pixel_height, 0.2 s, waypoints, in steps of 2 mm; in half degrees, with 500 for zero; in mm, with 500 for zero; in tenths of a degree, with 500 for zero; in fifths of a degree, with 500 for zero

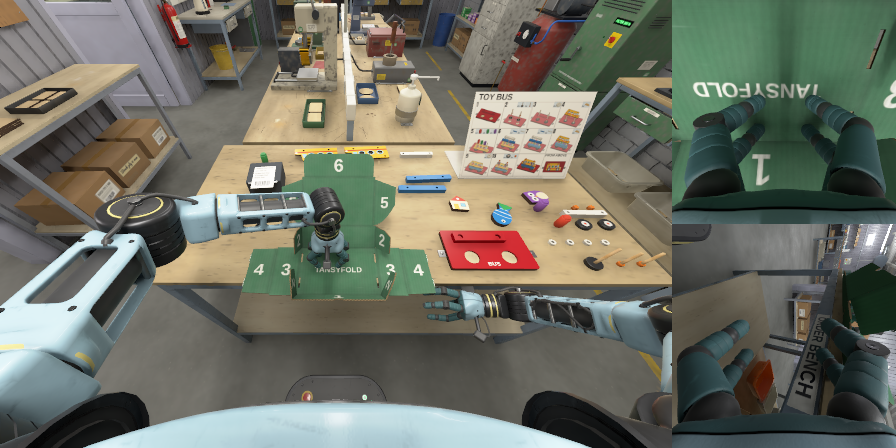R 270 660 219, -92 38 13, -37 -93 6, 73, tips 19 -43 129, 19 46 131, -19 46 130, -19 -45 130. L -22 576 325, 0 100 0, -100 0 0, 40, tips 19 30 131, 19 -27 131, -19 -30 131, -19 29 131. Base. Head 0 52. Camera 1443, 0 78 62, 100 0 0

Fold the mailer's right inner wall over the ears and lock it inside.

R437294431497494473478t500510496i500483496m500484496r500515495 L327260430500500500498t500496501i500498501m500508500r500500500 B500500500 E500500
